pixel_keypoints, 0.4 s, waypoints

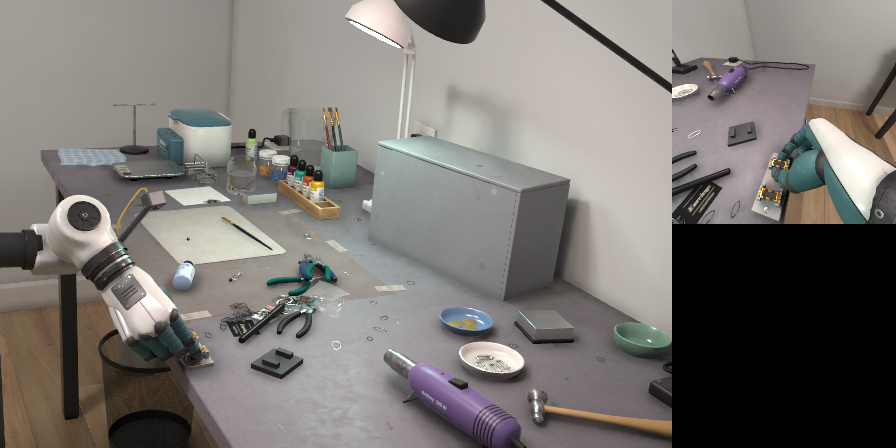R -193 168 1130, 47 71 52, 43 33 -84, 3, tips 16 32 125, 16 57 125, 6 44 69, -10 41 60, -21 40 55. Base. Camera 1313, 8 -94 -33

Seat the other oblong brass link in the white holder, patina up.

R303577503353658506358674500t499496499i499510500m500499504r500498504l500499503
